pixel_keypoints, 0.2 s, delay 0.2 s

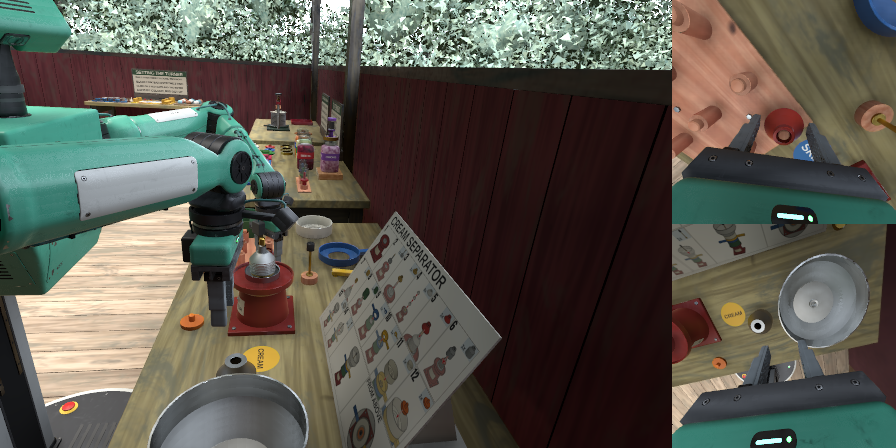R -162 119 565, -5 93 36, 7 36 -93, 41. L -194 90 1135, -6 93 37, 75 29 -59, 68. Base. Camera 537, 6 -93 -37

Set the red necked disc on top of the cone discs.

R382506500 L432485498440550503424538494 B500500500
